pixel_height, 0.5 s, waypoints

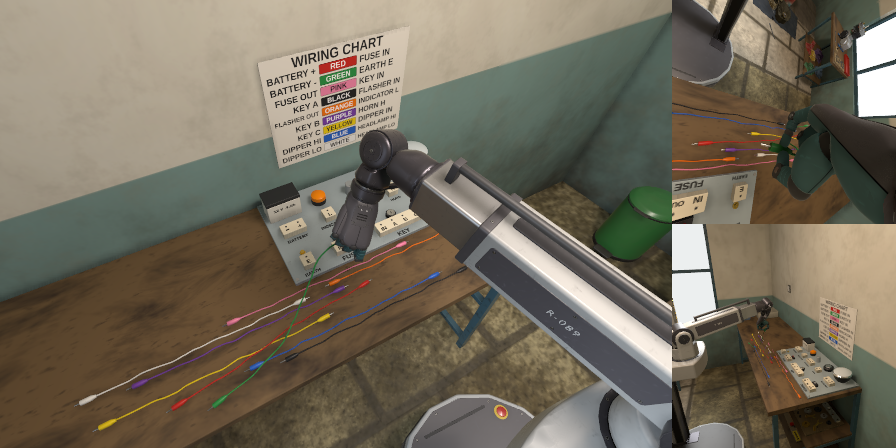R 11 584 442, -28 90 33, -17 30 -94, 0, tips 17 37 105, 24 55 102, 7 33 70, -8 29 64, -17 31 56. Base. Camera 841, -2 76 65, 100 3 0

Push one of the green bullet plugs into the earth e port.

R304209262496530542500t502511493i497492495m500500500r500500499l500500501 B500500500
